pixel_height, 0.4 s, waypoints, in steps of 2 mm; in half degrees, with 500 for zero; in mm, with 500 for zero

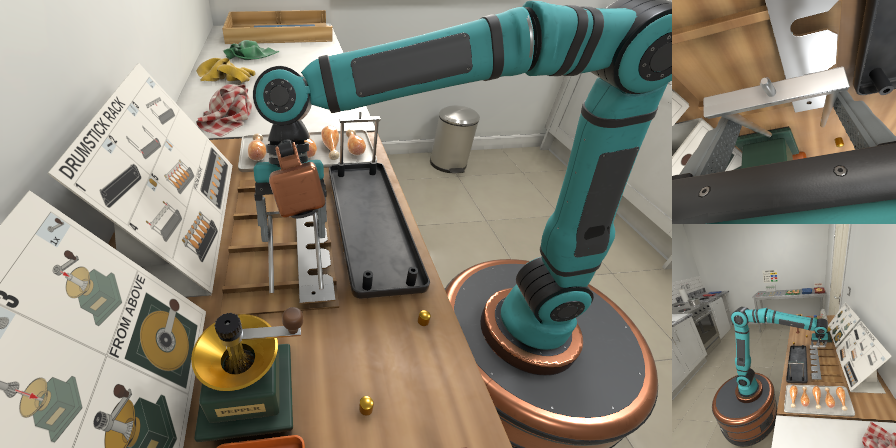R -69 443 492, 4 91 -41, 99 0 11, 87. Camera 1394, 1 65 76, 100 -1 0

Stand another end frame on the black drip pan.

R346220497554500506490
